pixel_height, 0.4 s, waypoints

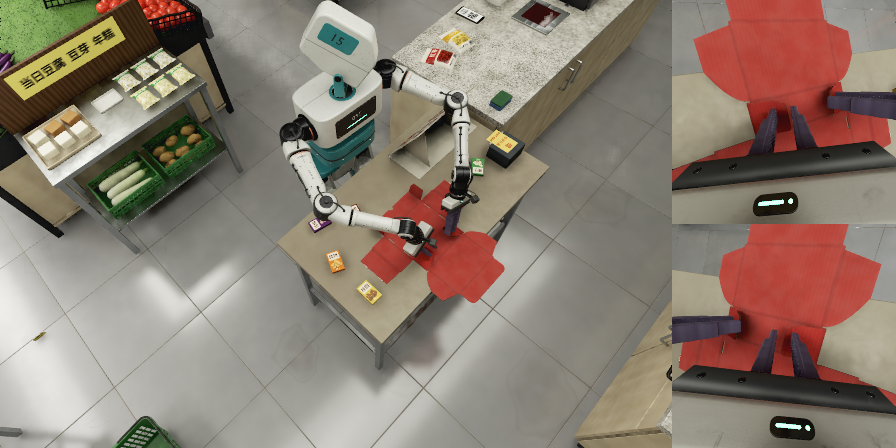R 263 1616 745, 45 89 8, -59 36 -73, 26. L 350 1617 831, -8 89 -45, -73 -36 -58, 26. Base. Camera 1664, -7 88 48, 100 8 0

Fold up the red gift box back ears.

R421256078500500500500 L460216078500500500500 B500500500
